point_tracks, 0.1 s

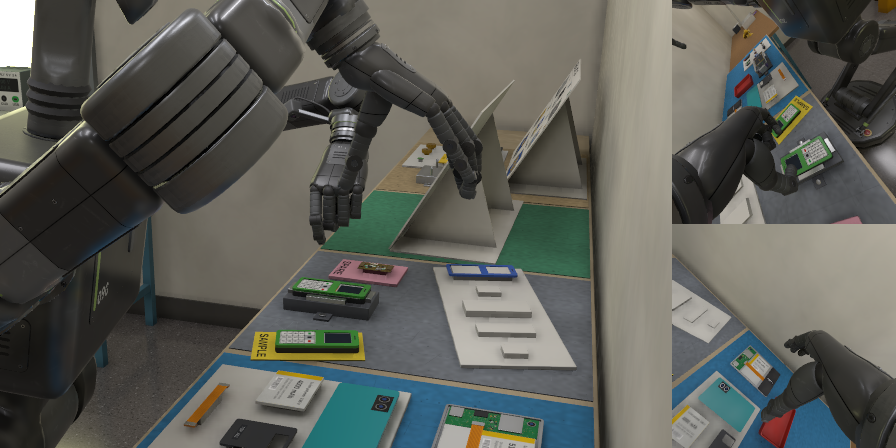R 70 -44 822, -2 95 30, 100 4 -6, 96, tips 15 -12 123, 21 106 124, 4 106 125, -13 107 122, -28 104 102. L -12 18 1219, -2 96 29, 27 -28 92, 35, tips 15 -12 113, 15 -81 114, 6 -44 74, -10 -40 66, -21 -39 60. Base. Camera 500, 2 -95 -30
0: (410.6, 56.8, 0.786)
1: (346.7, 177.1, 0.826)
2: (463.7, 181.2, 0.819)
3: (0.015, -0.012, 0.123)
4: (0.021, 0.106, 0.124)
5: (0.004, 0.106, 0.125)
6: (-0.013, 0.107, 0.122)
7: (-0.028, 0.104, 0.102)
10: (328.1, 155.2, 1.184)
11: (331.9, 229.7, 1.244)
12: (321.5, 240.5, 1.194)
13: (0.015, -0.012, 0.113)
14: (0.015, -0.081, 0.114)
15: (0.006, -0.044, 0.074)
16: (-0.010, -0.040, 0.066)
17: (-0.021, -0.039, 0.060)
base: (0.000, 0.000, 0.000)

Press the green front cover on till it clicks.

0: (410.7, 57.0, 0.786)
1: (346.8, 177.3, 0.825)
2: (463.7, 181.4, 0.819)
10: (333.6, 185.0, 1.195)
11: (337.1, 257.7, 1.254)
12: (327.5, 269.1, 1.205)
13: (0.015, -0.013, 0.111)
14: (0.015, -0.081, 0.113)
15: (0.007, -0.044, 0.074)
16: (-0.010, -0.041, 0.066)
17: (-0.021, -0.040, 0.060)
